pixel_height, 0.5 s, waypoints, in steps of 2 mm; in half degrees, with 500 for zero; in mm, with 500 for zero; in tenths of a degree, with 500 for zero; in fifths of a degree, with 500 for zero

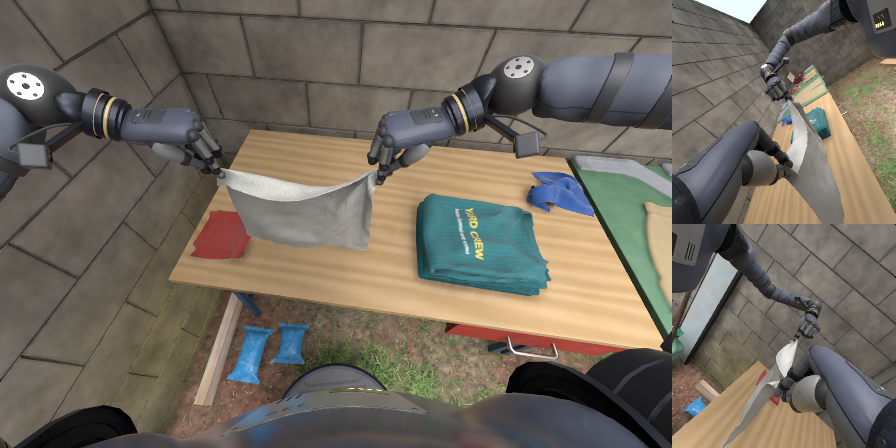R 71 316 318, -39 92 -4, -92 -39 -10, 0, tips 5 45 123, 19 41 122, 6 45 63, -10 43 56, -22 42 51. L -206 315 331, 39 92 5, -91 40 -11, 0, tips 10 -42 125, 18 -49 125, 6 -45 63, -10 -43 56, -22 -42 51. Base. Head -5 55. Camera 1497, 0 82 57, 100 0 0

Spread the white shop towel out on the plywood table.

R366208566500510495500t511513496i501492496m500500500r500500500l501500500 L217192566499509505500t506481493i502515493m500500500r500500500l500500500 B500500500 E501500
